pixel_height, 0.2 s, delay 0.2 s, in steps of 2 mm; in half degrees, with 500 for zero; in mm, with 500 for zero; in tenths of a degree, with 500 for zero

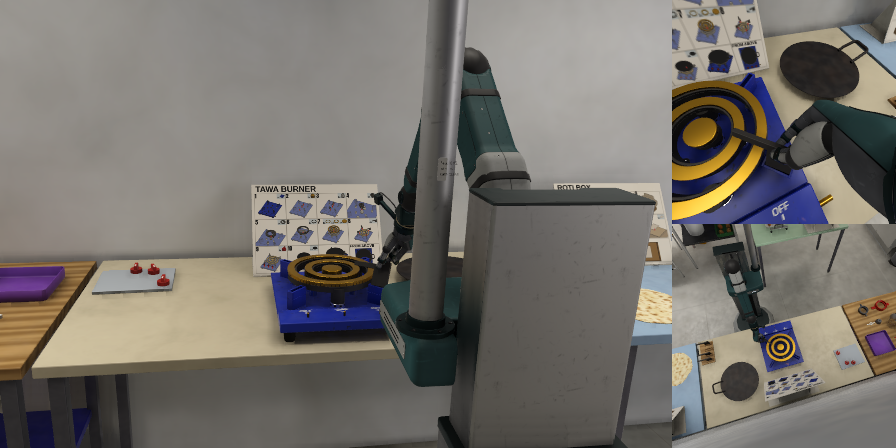R 135 504 1465, -56 83 0, 55 38 74, 0, tips 16 39 124, 17 58 126, 7 45 63. Base. Camera 1464, 1 26 97, 100 -3 0

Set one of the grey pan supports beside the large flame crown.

R378265478501499500500t501509497i502488496m500500500 B500500500
